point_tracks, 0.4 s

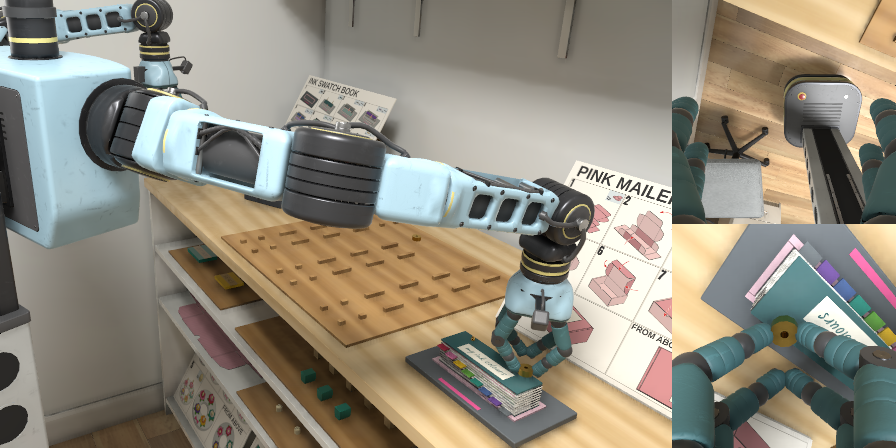R 261 182 861, -2 90 44, -96 -14 24, 12, tips 18 -14 130, 19 15 130, -19 7 128, -19 -6 128. L -374 -211 1334, -4 93 36, 79 25 -56, 112, tips 19 66 131, 19 -66 131, -19 -66 131, -19 66 131. Base. Camera 538, 4 -93 -36
0: (540.5, 281.2, 0.809)
1: (538.4, 358.9, 0.857)
2: (513.8, 354.3, 0.865)
3: (0.018, -0.014, 0.130)
4: (0.019, 0.015, 0.130)
5: (-0.019, 0.007, 0.128)
6: (-0.019, -0.006, 0.128)
10: (154.6, 65.3, 1.291)
11: (178.5, 128.5, 1.297)
12: (139.2, 118.4, 1.371)
13: (0.019, 0.066, 0.131)
14: (0.019, -0.066, 0.131)
15: (-0.019, -0.066, 0.131)
16: (-0.019, 0.066, 0.131)
base: (0.000, 0.000, 0.000)

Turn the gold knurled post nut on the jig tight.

0: (546.5, 283.2, 0.804)
1: (542.0, 366.8, 0.840)
2: (534.7, 358.2, 0.859)
3: (0.018, -0.007, 0.128)
4: (0.019, 0.003, 0.126)
5: (-0.019, 0.003, 0.127)
6: (-0.019, -0.002, 0.126)
10: (154.6, 65.3, 1.291)
11: (178.5, 128.4, 1.297)
12: (139.2, 118.4, 1.372)
